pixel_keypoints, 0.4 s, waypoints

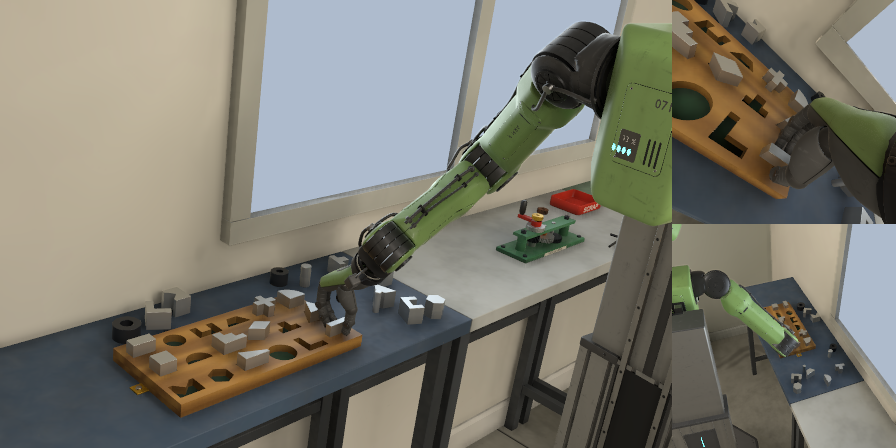R 4 183 1562, -1 90 44, -68 -33 65, 24, tips 15 27 125, 24 66 126, 7 66 125, -10 40 64. Camera 786, 12 -92 -37

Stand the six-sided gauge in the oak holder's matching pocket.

R503555497511649497493632499t499500500i500500500m499500500r500500501
